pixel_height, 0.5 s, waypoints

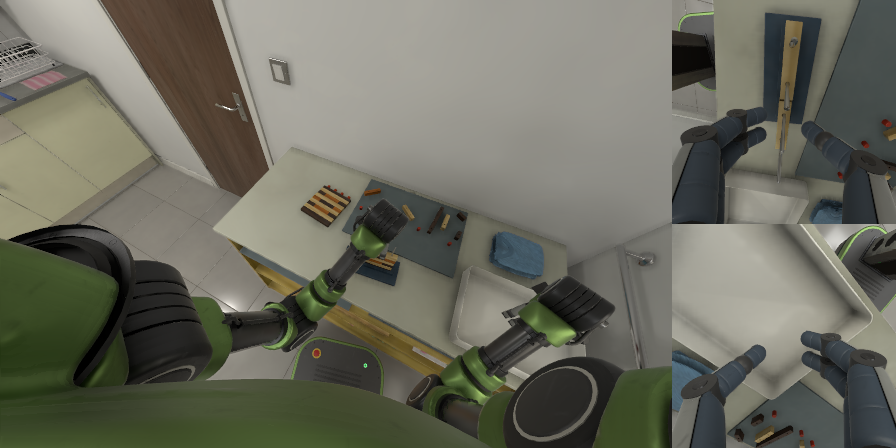R 498 645 127, 0 100 0, -93 0 -36, 35, tips 0 -27 146, 12 25 147, -12 25 147. L 143 630 326, 5 100 -5, 35 3 94, 35, tips 0 27 146, 12 -25 146, -12 -25 147. Base. Camera 801, 0 84 54, 100 0 0

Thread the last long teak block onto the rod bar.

R518313156500500500500t500500500i500501500m500500500 L377214222498477488501t500500500i500499500m500499500 B500500500
